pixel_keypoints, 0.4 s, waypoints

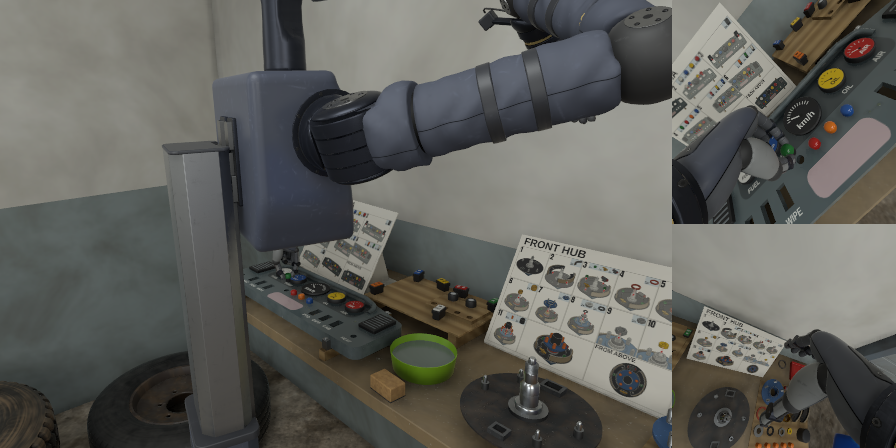R 387 -189 841, 3 96 27, 91 -13 39, 96, tips 15 -12 123, 21 106 124, 4 106 125, -13 107 122, -28 104 102. L -147 153 1443, 3 96 27, -91 14 -39, 6, tips 15 -34 124, 15 -63 125, 7 -45 62, -10 -43 56, -22 -41 51. Base. Camera 1492, -3 -96 -27

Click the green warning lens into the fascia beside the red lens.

R723233500 L448526505447583506452581504t501488496i502512496m500500500r500500500l500500500 B500500500
